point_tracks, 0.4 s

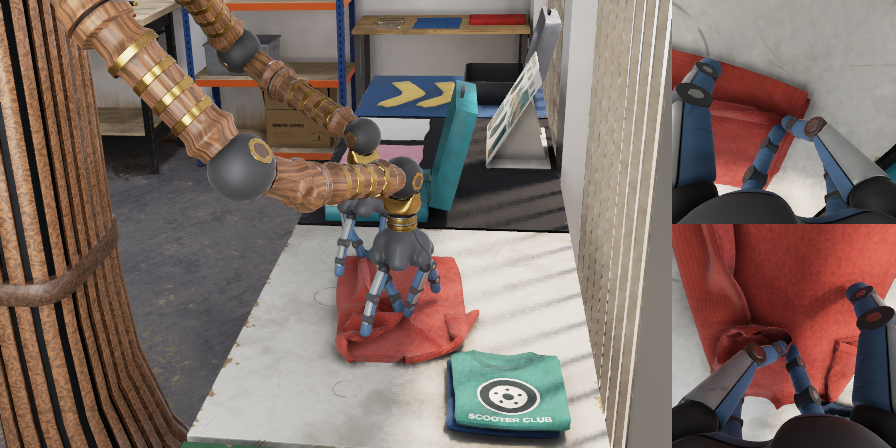R 136 170 1835, 3 92 39, 75 24 -62, 0, tips 0 -6 180, 115 0 177, 6 8 183, -116 0 177. L 70 65 2105, 4 92 39, -84 -18 51, 0, tips 0 9 180, 116 0 177, 0 -10 179, -116 0 177. Base. Camera 911, -3 -92 -39
0: (401.1, 253.0, 1.788)
1: (397.4, 304.7, 1.841)
2: (405.2, 307.6, 1.828)
3: (0.000, -0.006, 0.180)
4: (0.115, 0.000, 0.177)
5: (0.006, 0.008, 0.183)
6: (-0.116, 0.000, 0.177)
10: (363.5, 203.0, 2.059)
11: (361.0, 249.7, 2.110)
12: (368.3, 251.3, 2.100)
13: (0.000, 0.009, 0.180)
14: (0.116, 0.000, 0.177)
15: (0.000, -0.010, 0.179)
16: (-0.116, 0.000, 0.177)
base: (0.000, 0.000, 0.000)

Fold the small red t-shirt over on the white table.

0: (402.1, 253.9, 1.787)
1: (396.3, 304.8, 1.844)
2: (408.4, 309.4, 1.824)
3: (0.000, -0.025, 0.180)
4: (0.140, 0.000, 0.162)
5: (0.000, 0.025, 0.181)
6: (-0.140, 0.000, 0.162)
10: (363.5, 203.0, 2.059)
11: (361.1, 249.7, 2.111)
12: (368.4, 251.3, 2.100)
13: (0.000, -0.025, 0.155)
15: (0.000, 0.035, 0.141)
